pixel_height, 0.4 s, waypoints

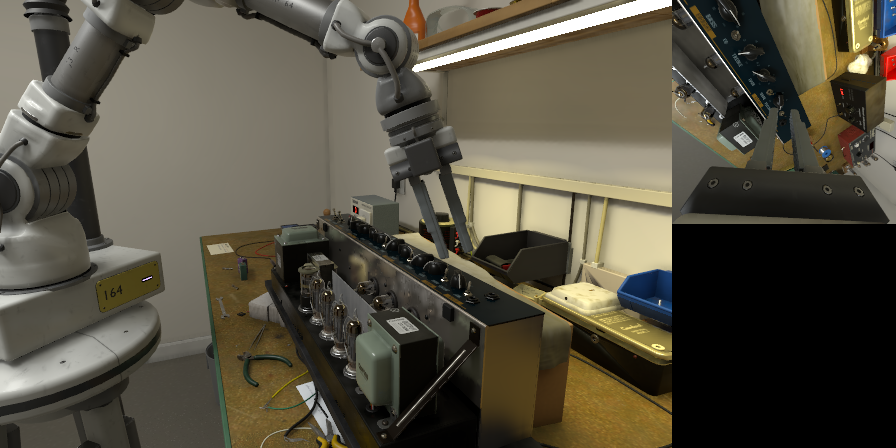R 141 144 481, 33 94 -7, 92 -34 -21, 18. Camera 404, -1 23 97, 100 3 0

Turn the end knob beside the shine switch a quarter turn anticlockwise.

R452270224500499499500
